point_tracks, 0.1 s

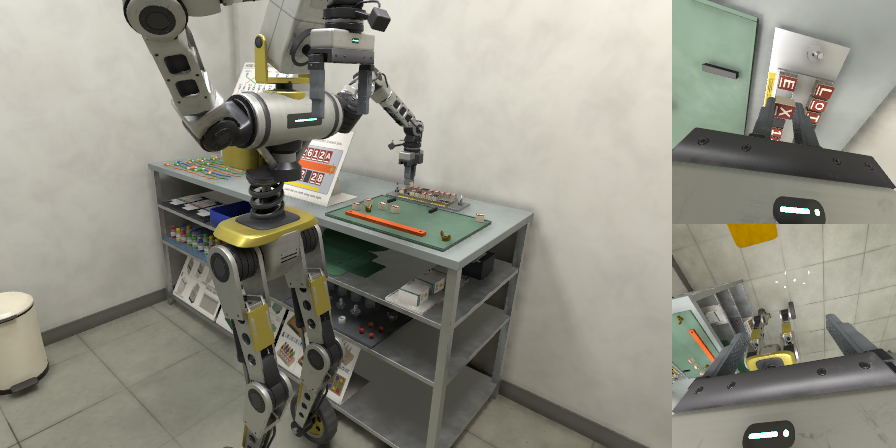R 10 -196 726, -2 94 34, -64 24 -73, 110. L 292 -171 1700, -2 94 33, 63 -24 74, 25. Base. Camera 1326, 2 -94 -34
0: (342.9, 31.0, 0.686)
1: (363.6, 106.2, 0.774)
2: (315.1, 109.9, 0.679)
10: (410.8, 150.1, 1.661)
11: (411.1, 179.3, 1.717)
12: (405.4, 181.1, 1.684)
base: (0.000, 0.000, 0.000)

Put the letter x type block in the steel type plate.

0: (342.9, 31.0, 0.686)
1: (363.6, 106.3, 0.773)
2: (315.1, 109.9, 0.679)
10: (410.6, 151.6, 1.662)
11: (410.4, 180.8, 1.715)
12: (405.9, 182.3, 1.689)
